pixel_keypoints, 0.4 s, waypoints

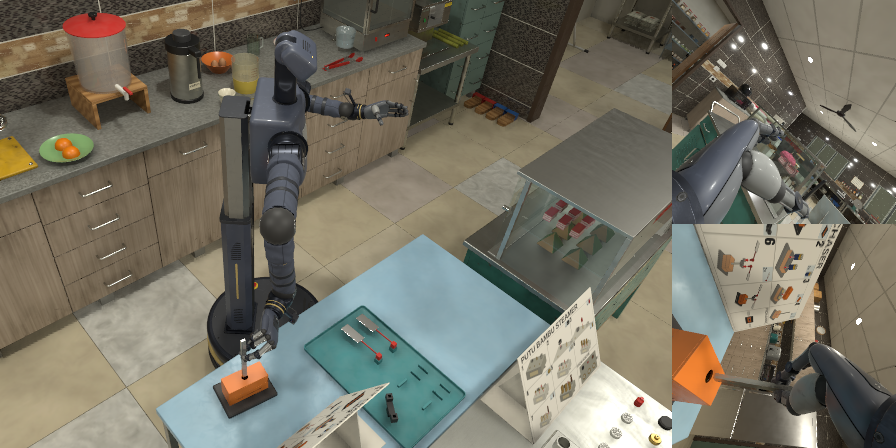R -252 365 1568, -80 58 -18, 49 43 -76, 2, tips 13 36 124, 26 51 126, 8 55 125, -10 41 58, -20 38 54. L 224 -426 2211, 51 54 -66, -82 53 -20, 96, tips 15 12 123, 21 -106 124, 4 -106 125, -13 -107 122, -28 -104 102. Base. Camera 2308, 9 -74 -67

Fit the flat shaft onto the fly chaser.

R444657504409694502411698507t506527488i495489495m498487493r500500500l500501499 L539319500 B500500500
